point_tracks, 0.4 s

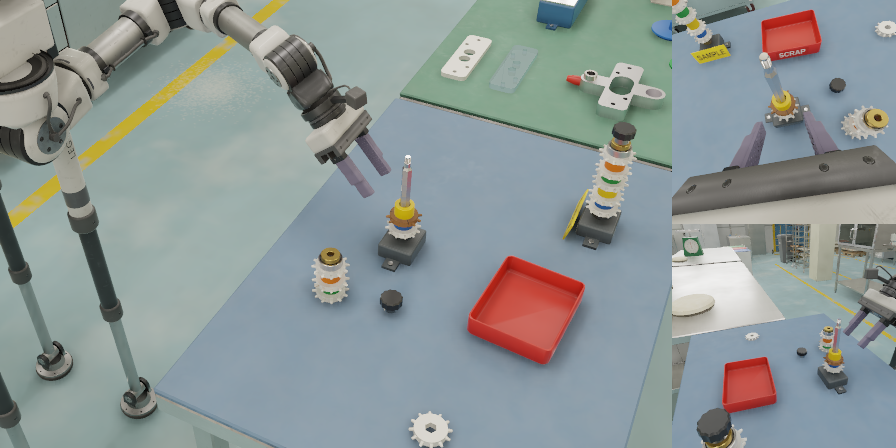R 61 -73 1298, 58 77 27, -46 58 -67, 54. Camera 936, 0 -75 -66
0: (329.2, 117.0, 1.265)
1: (382.7, 164.9, 1.323)
2: (362.9, 190.1, 1.273)

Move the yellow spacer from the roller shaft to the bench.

0: (332.5, 119.5, 1.266)
1: (386.0, 167.2, 1.323)
2: (366.4, 192.5, 1.273)
